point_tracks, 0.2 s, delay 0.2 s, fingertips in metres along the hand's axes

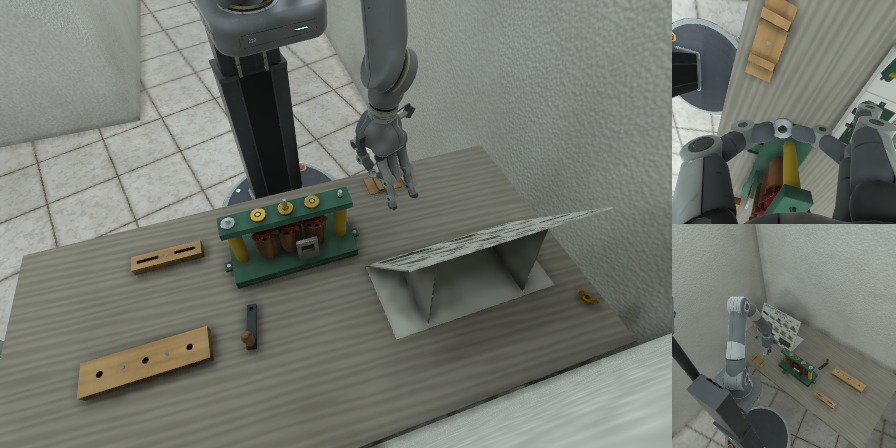R 96 -127 849, 1 56 83, 62 65 -44, 20, tips 0 -24 158, 30 103 173, 0 19 160, -30 95 176. Base. Camera 781, 0 -56 -83
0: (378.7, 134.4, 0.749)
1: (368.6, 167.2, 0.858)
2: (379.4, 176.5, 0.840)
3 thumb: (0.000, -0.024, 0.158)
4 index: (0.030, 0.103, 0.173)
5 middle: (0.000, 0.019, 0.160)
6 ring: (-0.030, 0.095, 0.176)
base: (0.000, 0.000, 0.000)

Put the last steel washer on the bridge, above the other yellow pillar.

0: (356.1, 135.6, 0.672)
1: (351.3, 172.9, 0.778)
2: (356.1, 180.6, 0.765)
3 thumb: (0.000, -0.018, 0.156)
4 index: (0.030, 0.109, 0.170)
5 middle: (0.000, 0.011, 0.157)
6 ring: (-0.030, 0.094, 0.176)
